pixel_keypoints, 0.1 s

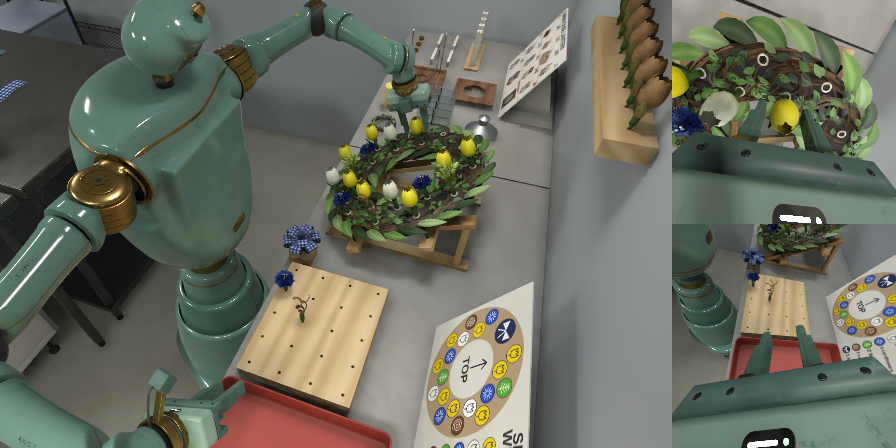R -175 266 726, 41 -16 90, 89 -12 -43, 34. L 230 -275 1287, 33 71 63, 88 0 -47, 47. Base. Camera 971, -1 -67 -75

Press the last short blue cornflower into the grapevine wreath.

R336809500 L569298499 B500500500
